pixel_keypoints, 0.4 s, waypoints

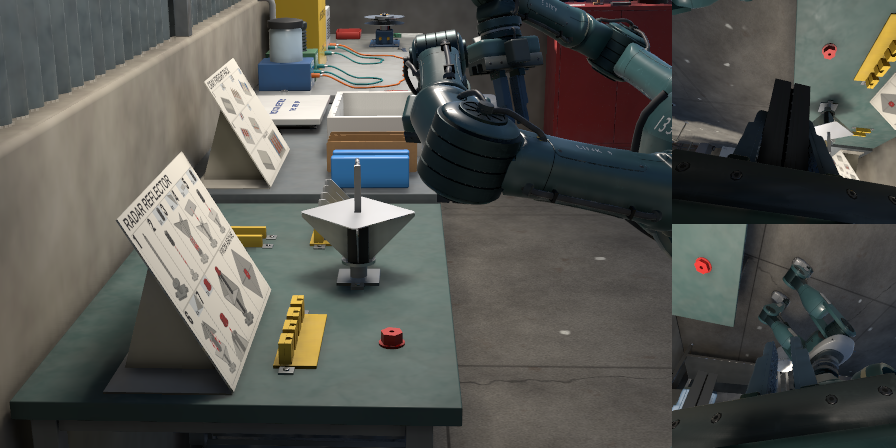R 281 -169 1606, 17 99 -1, 88 -15 45, 17. L 165 -78 1424, 18 61 77, -96 -7 28, 39. Base. Camera 664, -2 -96 -29

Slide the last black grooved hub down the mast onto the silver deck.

R662227500667341500686338500 L609324500599413499633416501 B501459543
